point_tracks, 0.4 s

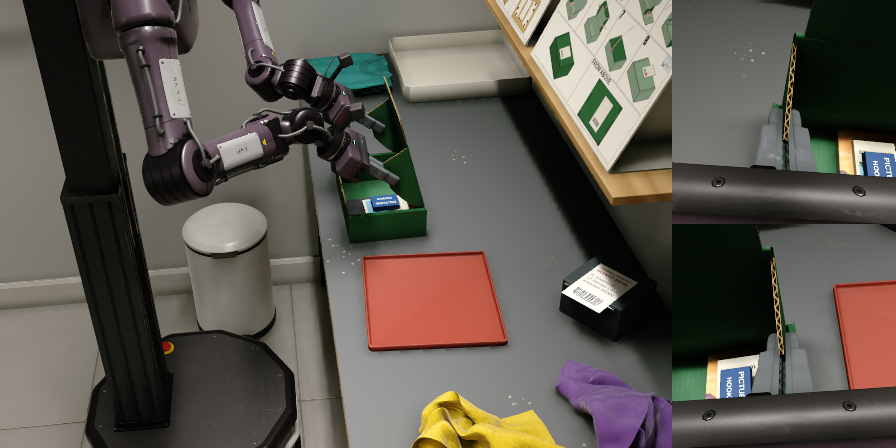R 107 -90 1742, 82 44 38, 6 58 -81, 2. L 89 -209 1909, 81 40 42, 15 55 -82, 2. Base. Camera 1870, -4 -82 -57
0: (339.9, 147.4, 1.697)
1: (389.7, 173.4, 1.751)
2: (391.0, 179.6, 1.733)
10: (330.8, 98.6, 1.859)
11: (377.7, 127.2, 1.900)
12: (375.7, 122.3, 1.918)
base: (0.000, 0.000, 0.000)

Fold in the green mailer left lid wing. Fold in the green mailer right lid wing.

0: (324.4, 168.4, 1.721)
1: (381.7, 181.9, 1.759)
2: (382.7, 187.8, 1.743)
10: (316.8, 120.0, 1.880)
11: (370.2, 136.0, 1.910)
12: (368.4, 131.7, 1.926)
